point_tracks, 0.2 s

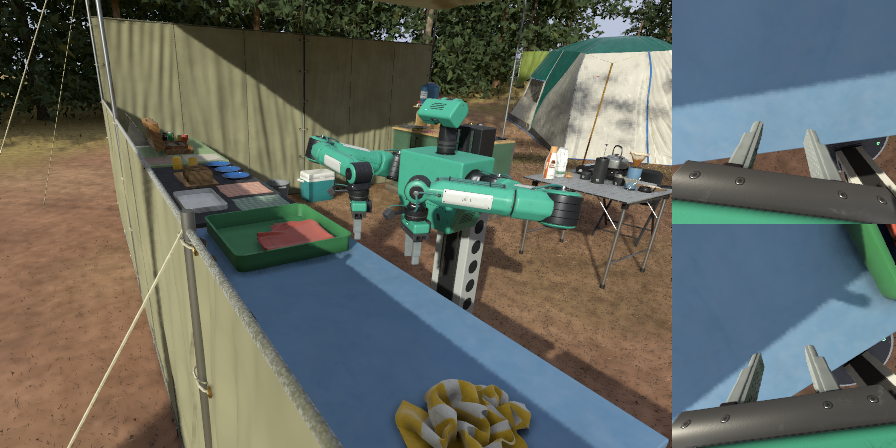R 72 29 1400, -2 94 34, -2 -34 94, 50. L 227 96 1230, -3 94 35, -19 -34 92, 50. Base. Camera 670, 3 -94 -34
0: (357.5, 197.9, 1.359)
1: (356.8, 235.3, 1.367)
2: (355.4, 227.9, 1.433)
10: (414.3, 217.5, 1.188)
11: (406.6, 250.3, 1.262)
12: (414.9, 260.0, 1.198)
base: (0.000, 0.000, 0.000)

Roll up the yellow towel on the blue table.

0: (357.8, 198.2, 1.357)
1: (357.1, 235.6, 1.366)
2: (355.6, 228.1, 1.432)
10: (414.7, 218.0, 1.187)
11: (406.9, 250.8, 1.260)
12: (415.2, 260.5, 1.196)
base: (0.003, 0.061, -0.010)
